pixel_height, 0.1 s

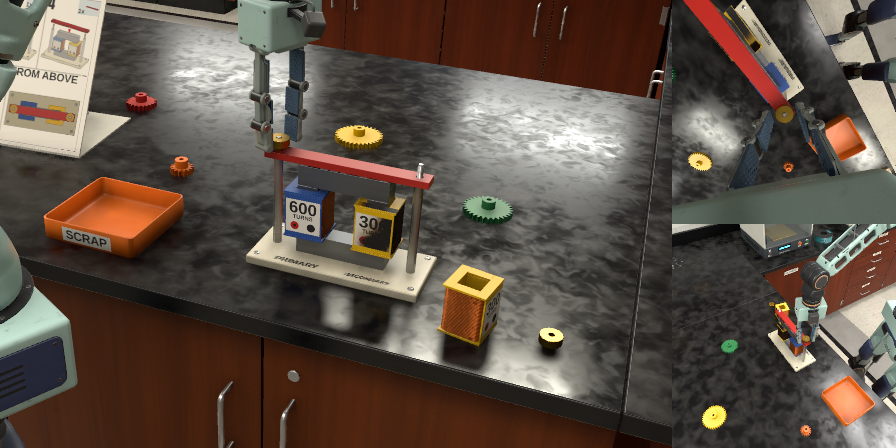R -56 462 1092, 0 100 0, -67 0 -74, 42. Base. Camera 649, 2 48 87, 100 -5 0

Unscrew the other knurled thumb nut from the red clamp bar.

R278129186500554500500 B500500500
